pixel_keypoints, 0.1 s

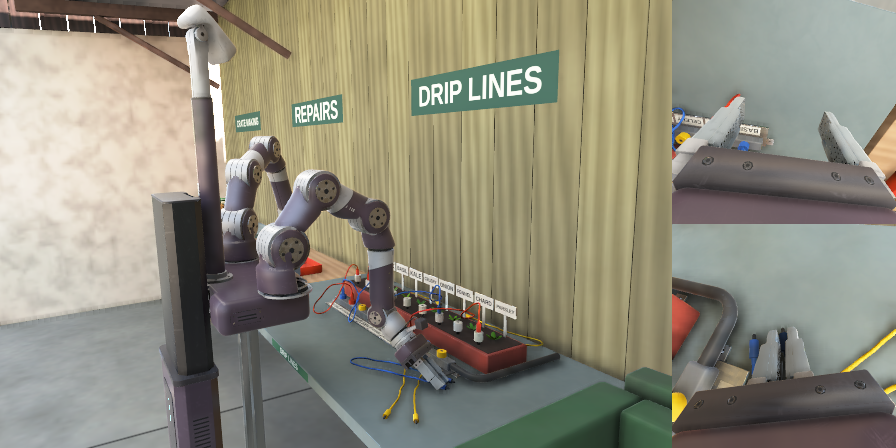R 263 398 1268, 63 70 -34, -60 15 -78, 11. L -169 170 1885, 3 99 17, -46 -13 88, 94. Base. Camera 636, -4 -98 -17

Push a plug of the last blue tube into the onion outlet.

R571661492603718491598722499 L453519500449561500460571500 B500500500
